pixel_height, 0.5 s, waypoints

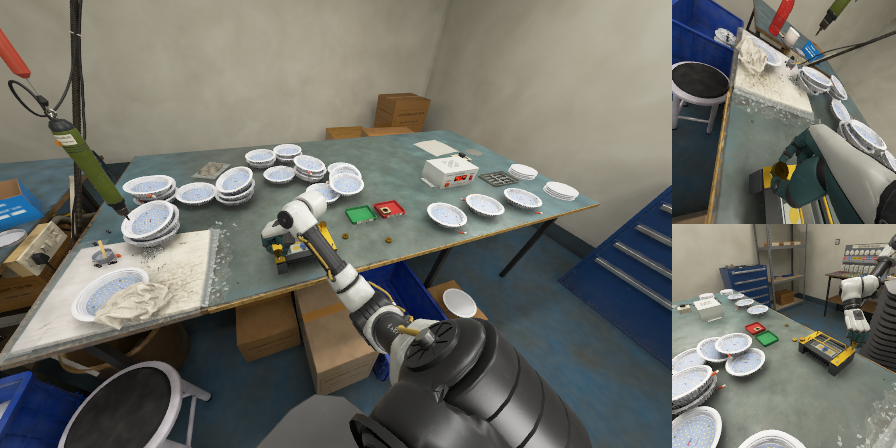R -158 543 478, -1 100 2, -98 -1 21, 11, tips 16 29 124, 16 64 125, 7 45 62, -10 43 56, -22 42 51. Base. Head -45 38. Camera 643, 3 66 75, 100 -5 0

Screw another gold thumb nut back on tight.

R277252097500500500489t502516495i502484495m500499501r500500500l501499501 B500500500
